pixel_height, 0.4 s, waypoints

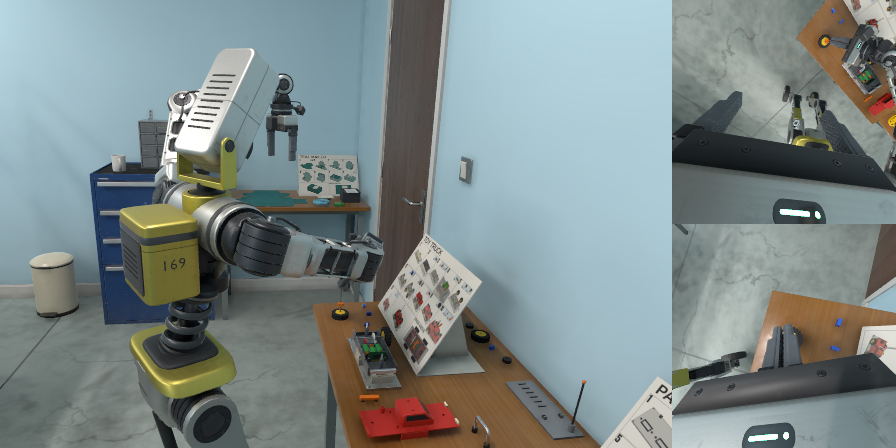R 43 598 1431, -35 79 51, 83 0 56, 3. L -162 202 1490, 0 100 0, 62 0 -79, 110. Base. Camera 721, 1 27 96, 100 -4 0

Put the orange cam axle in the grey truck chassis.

R344265184497497498497 B500500500
